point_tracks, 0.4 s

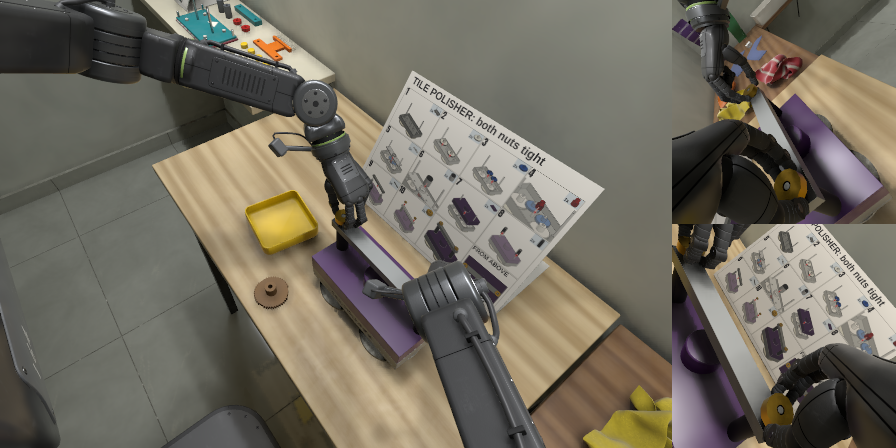R 140 119 612, -2 63 78, 45 -69 57, 23, tips 10 23 104, 20 58 106, 5 59 105, -8 34 49, -18 34 44. L 12 -14 719, -2 60 80, -61 -64 47, 22, tips 15 -22 104, 20 -57 105, 5 -57 104, -8 -34 49, -17 -32 45. Base. Camera 724, 0 -62 -79
0: (446.3, 257.4, 0.518)
1: (423.3, 314.0, 0.600)
2: (432.5, 291.3, 0.624)
3: (0.010, 0.023, 0.104)
4: (0.020, 0.058, 0.106)
5: (0.005, 0.059, 0.105)
6: (-0.008, 0.034, 0.049)
7: (-0.018, 0.034, 0.044)
10: (344.4, 166.7, 0.623)
11: (334.7, 207.6, 0.729)
12: (349.5, 222.7, 0.709)
13: (0.015, -0.022, 0.104)
14: (0.020, -0.057, 0.105)
15: (0.005, -0.057, 0.104)
16: (-0.008, -0.034, 0.049)
17: (-0.017, -0.032, 0.045)
base: (0.000, 0.000, 0.000)

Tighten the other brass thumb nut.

0: (445.9, 257.7, 0.518)
1: (421.1, 305.7, 0.608)
2: (436.5, 297.1, 0.617)
3: (0.014, 0.030, 0.103)
4: (0.018, 0.052, 0.104)
5: (0.005, 0.053, 0.104)
6: (-0.008, 0.035, 0.048)
7: (-0.018, 0.035, 0.044)
10: (345.0, 164.5, 0.622)
11: (342.8, 208.4, 0.725)
12: (343.8, 220.3, 0.708)
13: (0.012, -0.046, 0.095)
14: (0.018, -0.045, 0.101)
15: (0.005, -0.046, 0.100)
16: (-0.008, -0.035, 0.048)
17: (-0.018, -0.034, 0.043)
